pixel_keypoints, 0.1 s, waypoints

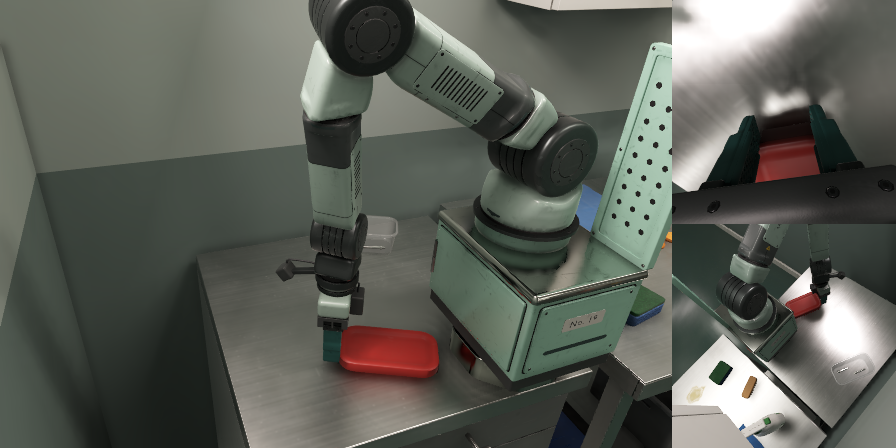R -4 205 916, -4 86 50, 11 -50 86, 49. Camera 1541, 3 -86 -50

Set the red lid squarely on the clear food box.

R500531505492633510503603499
